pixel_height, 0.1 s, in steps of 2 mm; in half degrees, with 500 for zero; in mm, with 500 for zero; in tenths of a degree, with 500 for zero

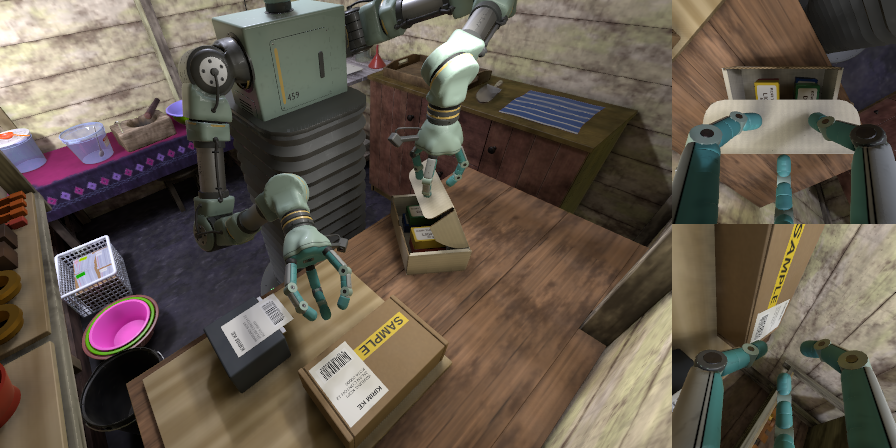R -47 466 292, 31 37 -87, 12 -93 -35, 43, tips 0 -30 147, 26 15 147, -25 15 147. L 191 430 583, 2 100 0, -54 2 84, 61, tips 0 40 147, 33 -18 146, -33 -19 146. Base. Camera 1435, -4 68 73, 100 6 0

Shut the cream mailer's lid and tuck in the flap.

R315316484500523500499t500500500i499499500m500500500 L425191489501500503510t500504500i509493501m496498500 B500500500
